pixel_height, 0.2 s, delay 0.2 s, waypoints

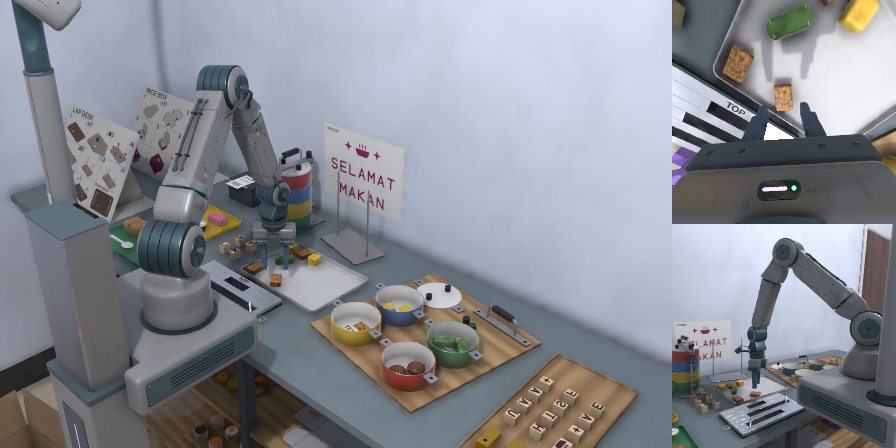R -159 1026 1676, 0 100 0, 100 0 -2, 46. Base. Camera 1091, 0 47 88, 100 -1 0

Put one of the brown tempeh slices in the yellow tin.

R275268048499500500494 B500500500
